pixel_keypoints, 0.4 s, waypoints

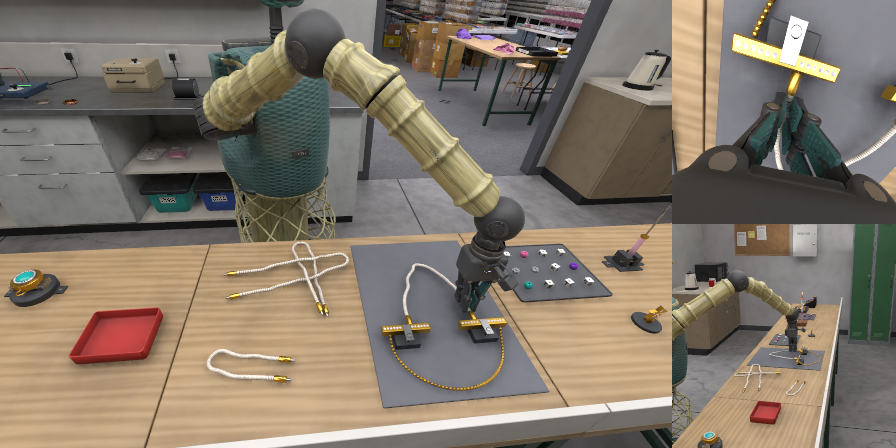R 305 176 740, -3 81 59, -100 3 -9, 7. Base. Camera 625, 2 -79 -61

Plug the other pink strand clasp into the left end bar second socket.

R643553502636609502621610500 B500500500
